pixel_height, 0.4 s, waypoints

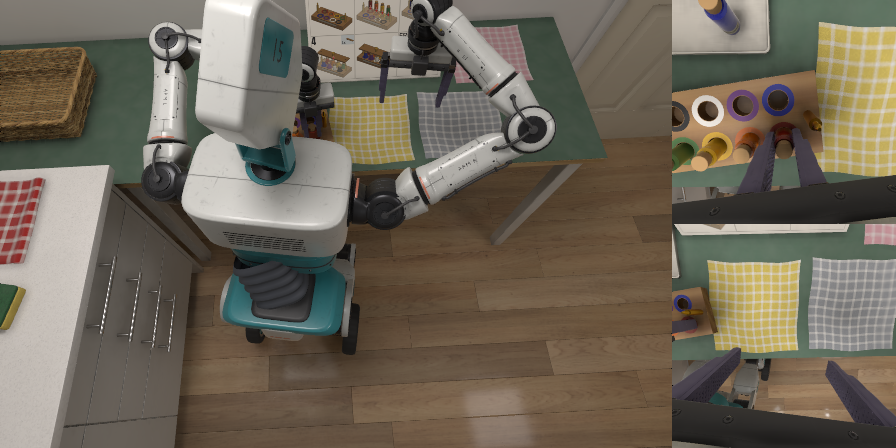R 172 785 686, 0 100 0, 99 0 -12, 128. L -85 955 714, 0 100 0, 98 0 18, 25. Base. Camera 1002, -2 92 40, 100 2 0

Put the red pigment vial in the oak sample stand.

R409098217 L312131046500501501514 B500500500
